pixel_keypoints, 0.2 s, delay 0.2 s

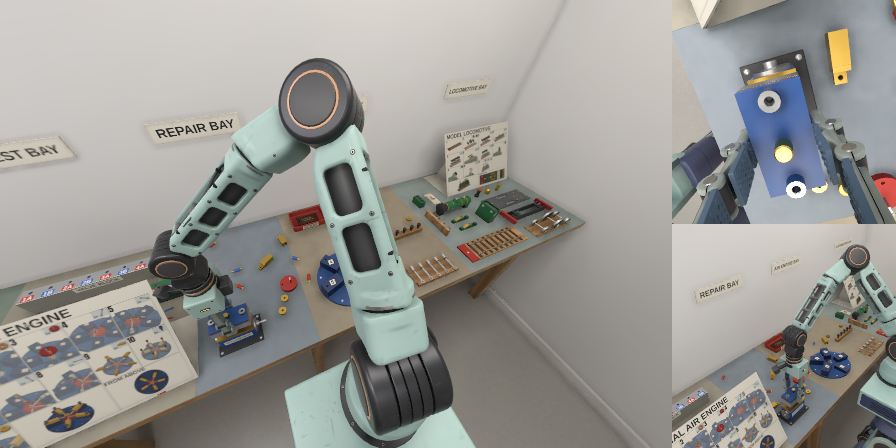R -284 252 595, 0 71 71, -38 -65 65, 49. Base. Camera 714, 0 -70 -71

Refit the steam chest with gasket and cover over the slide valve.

R377611511395657516393627504 B500500500
